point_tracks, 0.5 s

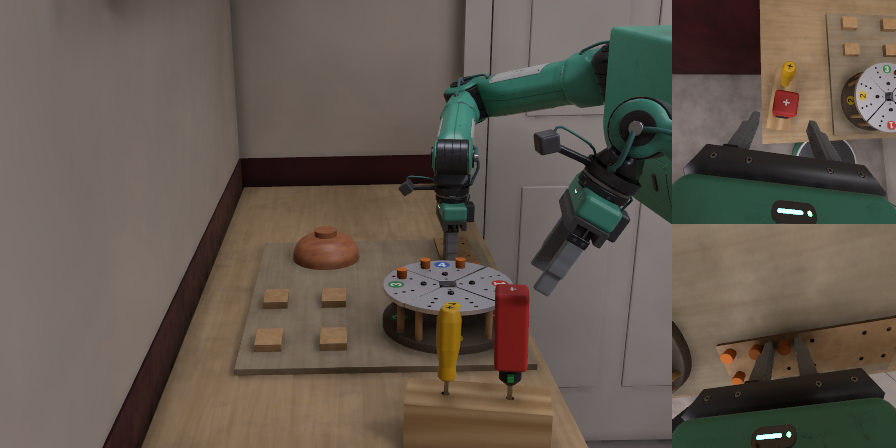R 233 66 1646, 2 95 32, 0 -32 95, 31. L 259 59 998, -46 81 37, 19 -32 93, 70. Base. Camera 635, -2 -95 -32
0: (450.4, 199.1, 1.608)
1: (450.5, 259.6, 1.622)
2: (447.1, 250.9, 1.670)
10: (599.4, 191.0, 0.953)
11: (541.6, 257.5, 1.040)
12: (545.2, 284.6, 0.956)
base: (0.000, 0.000, 0.000)

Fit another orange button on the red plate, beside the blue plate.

0: (450.6, 198.9, 1.608)
1: (449.6, 256.8, 1.637)
2: (448.3, 253.3, 1.656)
10: (599.5, 190.9, 0.953)
11: (541.7, 257.4, 1.040)
12: (545.3, 284.6, 0.956)
